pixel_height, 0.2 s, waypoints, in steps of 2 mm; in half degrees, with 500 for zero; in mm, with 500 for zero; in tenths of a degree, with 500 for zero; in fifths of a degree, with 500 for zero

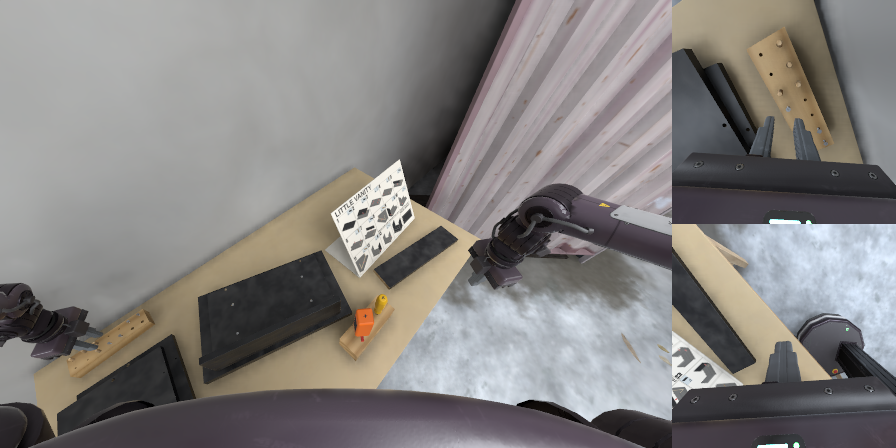R 379 568 273, 1 100 0, 17 0 -98, 0. L -699 712 156, 1 100 1, -25 0 97, 24. Base. Head 0 50. Camera 1572, 0 77 64, 100 0 0

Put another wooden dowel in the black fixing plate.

R474280502500500501501 L083344428500500501500 B500500500 E499501
